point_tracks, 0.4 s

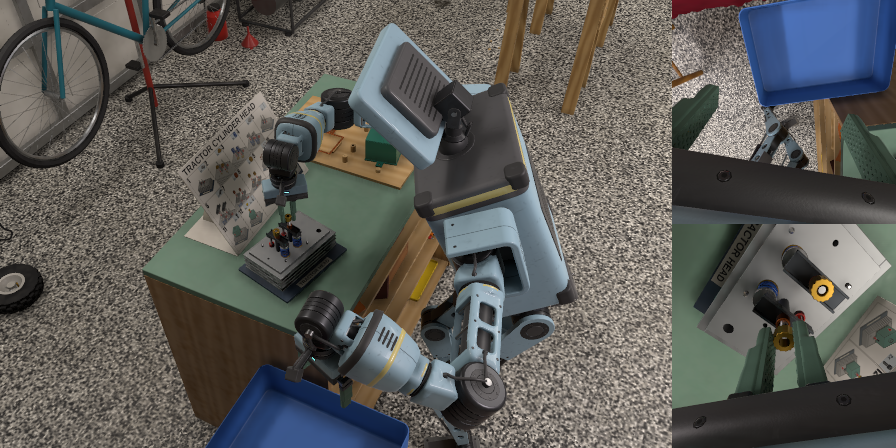R -128 -21 1771, 3 71 70, -98 17 -13, 18. L -21 310 1311, 4 71 70, -66 -51 55, 110. Base. Camera 1399, -4 -71 -70
0: (283.1, 181.3, 1.687)
1: (293.9, 214.1, 1.774)
2: (280.0, 216.5, 1.769)
10: (321.1, 344.8, 1.227)
11: (303.3, 359.6, 1.347)
12: (346.3, 401.8, 1.276)
base: (0.000, 0.000, 0.000)

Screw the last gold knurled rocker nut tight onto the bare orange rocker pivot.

0: (283.4, 184.2, 1.694)
1: (292.6, 217.1, 1.780)
2: (282.0, 218.8, 1.776)
